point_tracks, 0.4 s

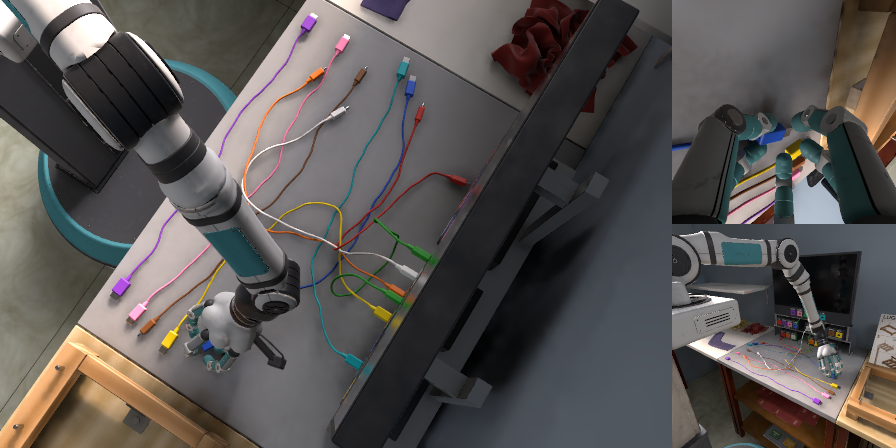R -225 209 1230, -54 47 70, -84 -31 -45, 34, tips 0 -25 147, 24 -8 147, 15 20 147, -15 20 147, -25 -8 147. Base. Camera 1274, 1 -22 -98
0: (236.3, 317.2, 1.146)
1: (219.8, 346.8, 1.242)
2: (191.0, 339.6, 1.217)
3: (0.000, -0.025, 0.147)
4: (0.024, -0.008, 0.147)
5: (0.015, 0.020, 0.147)
6: (-0.015, 0.020, 0.147)
7: (-0.025, -0.008, 0.147)
base: (0.000, 0.000, 0.000)

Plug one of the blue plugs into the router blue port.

0: (236.4, 317.0, 1.148)
1: (215.2, 345.3, 1.240)
2: (196.2, 340.6, 1.224)
3: (0.000, -0.017, 0.144)
4: (0.014, -0.004, 0.143)
5: (0.008, 0.011, 0.143)
6: (-0.008, 0.011, 0.143)
7: (-0.014, -0.005, 0.143)
